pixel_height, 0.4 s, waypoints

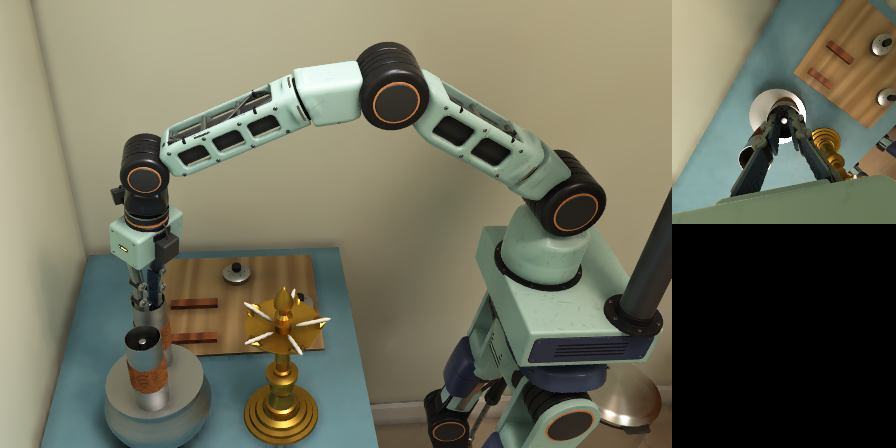R -261 792 798, -11 99 7, 54 0 84, 16. Base. Camera 1053, 4 61 79, 100 -6 0

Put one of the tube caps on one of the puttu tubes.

R147290277500500500500 B500500500
